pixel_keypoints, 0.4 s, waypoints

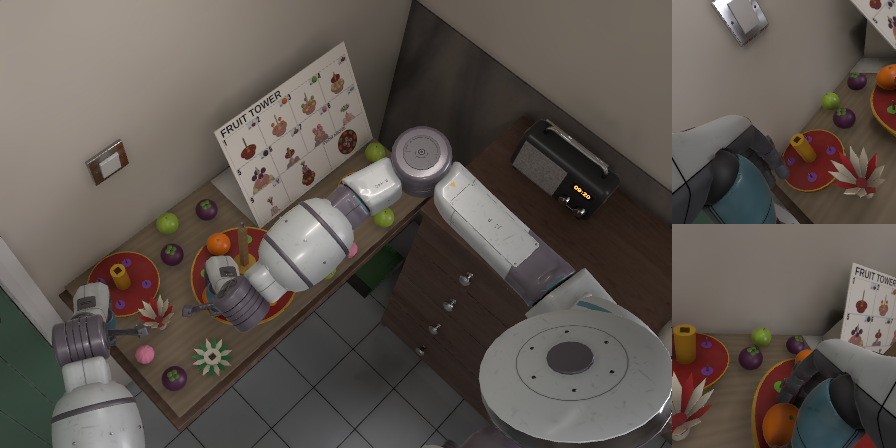R -275 158 1551, -28 48 83, -12 -87 47, 50, tips 22 22 153, 31 92 155, 5 93 155. L -478 204 1442, -9 47 88, 34 84 -42, 56, tips 21 -20 153, 29 -96 154, 6 -96 154. Base. Camera 1577, 9 -47 -88

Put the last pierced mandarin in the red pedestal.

R385568498378626497377579499t500497500i499505500m500504500 L259612500275667501268622499t500500500m500501500 B500500500
